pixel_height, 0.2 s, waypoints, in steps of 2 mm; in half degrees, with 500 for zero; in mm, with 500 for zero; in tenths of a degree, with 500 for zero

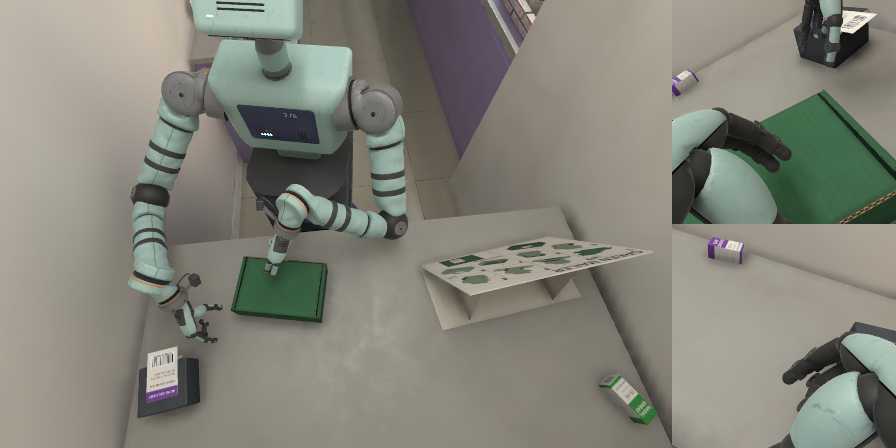R -338 802 110, 48 87 12, -6 17 -98, 44, tips 13 2 105, 13 80 106, 5 36 62. L -210 782 277, -41 90 12, 8 -9 99, 60, tips 13 -3 105, 18 -75 106, 3 -75 105. Base. Camera 1713, -3 90 43, 100 4 0

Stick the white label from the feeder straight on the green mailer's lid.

R204326450463501506487t500510500i500488500m500500500 L269257466500500500499t500499500i500500500m500500500 B500500500
